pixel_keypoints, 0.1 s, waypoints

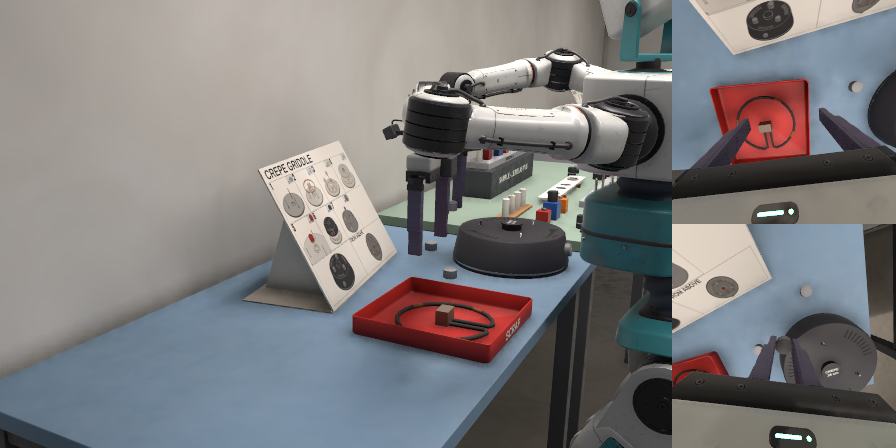R 258 -47 1637, -1 97 25, 82 -13 55, 29. L 173 28 1358, 0 97 25, 45 -22 86, 128. Base. Camera 502, 0 -97 -25

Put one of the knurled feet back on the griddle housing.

R635388519632467521634464516 L594427500604507500578536500 B500500500
